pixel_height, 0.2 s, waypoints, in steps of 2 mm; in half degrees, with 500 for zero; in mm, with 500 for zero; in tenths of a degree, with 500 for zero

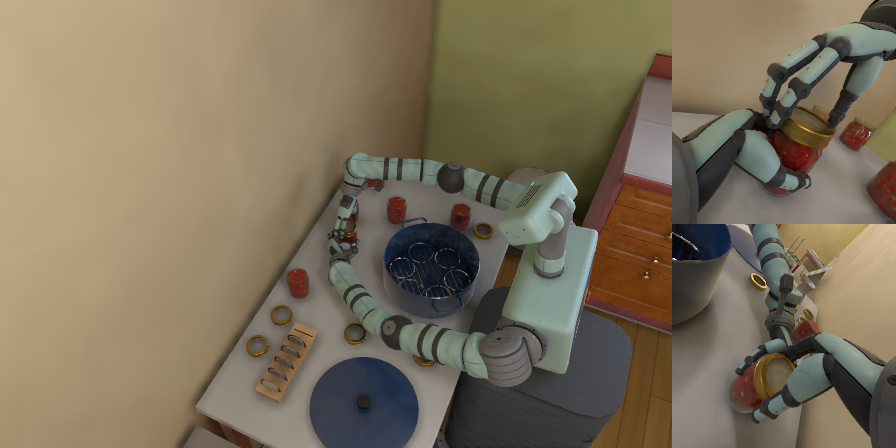R -23 1412 1196, 0 100 -1, -51 -1 -86, 77, tips 13 -6 105, 18 84 106, 4 84 105. L -24 1464 1197, 55 34 76, 81 0 -58, 60, tips 13 -4 104, 17 -76 105, 3 -76 105. Base. Camera 2345, -3 76 65, 100 4 0

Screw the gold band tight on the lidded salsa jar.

R346226467500500500501t501500500i500500500m500500500 L346236440500500500485t500476498i500513500m501510499 B500500500
